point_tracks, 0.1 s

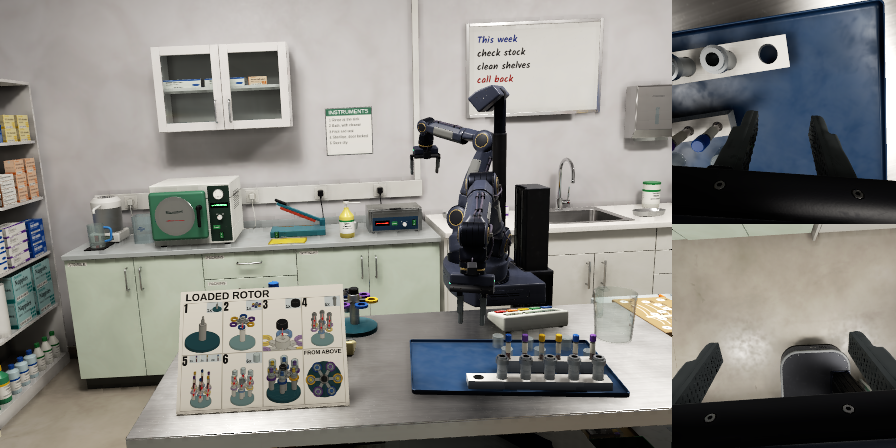R 423 -253 2612, 3 89 45, 100 -6 6, 110. L 356 252 1437, -2 100 2, -94 -3 35, 44. Base. Camera 690, -4 -98 -19
0: (424.6, 146.1, 2.558)
1: (410.0, 170.8, 2.608)
2: (436.8, 169.4, 2.616)
10: (471.5, 273.1, 1.434)
11: (458.0, 317.6, 1.448)
12: (482.8, 319.7, 1.426)
base: (0.000, 0.000, 0.000)

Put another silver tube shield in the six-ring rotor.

0: (424.6, 146.1, 2.557)
1: (410.0, 170.8, 2.608)
2: (436.8, 169.3, 2.615)
10: (488.8, 278.9, 1.392)
11: (475.2, 325.1, 1.403)
12: (501.2, 326.7, 1.385)
